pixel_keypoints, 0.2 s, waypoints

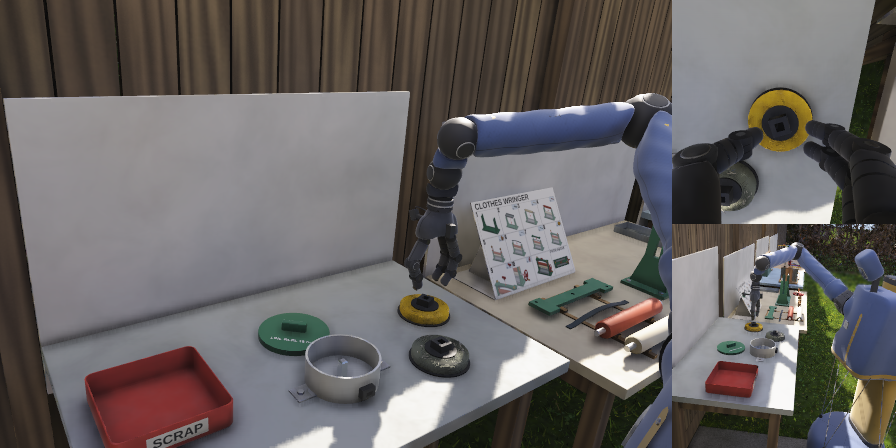R 228 131 1298, -7 94 34, 82 -14 56, 54, tips 0 -39 177, 15 37 178, -15 38 178. Base. Camera 652, 6 -94 -35

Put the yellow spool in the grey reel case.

R598512500580586497603575503t500499500i500500500m500500500 B500500500
